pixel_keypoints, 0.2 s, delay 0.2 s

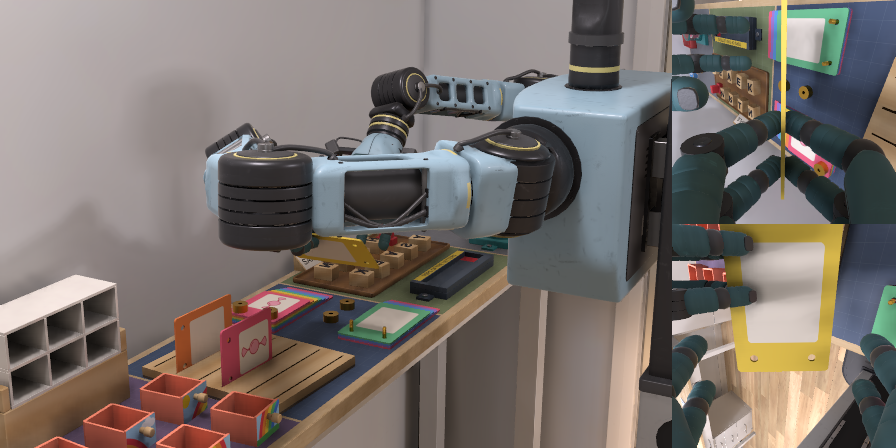R 36 -4 1548, -28 89 -37, 32 45 83, 103, tips 19 -60 131, 19 60 131, -19 59 131, -19 -60 131. L -48 16 1526, 32 45 83, -28 89 -37, 0, tips 19 5 130, 19 -6 131, -19 -6 131, -19 5 131. Base. Camera 1455, -1 -96 -29

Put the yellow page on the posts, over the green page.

R540425490504506492529559487t500503500i500495501m500496500r500505501 L434456500t500470478i500542459m500543460r500459461 B500500500
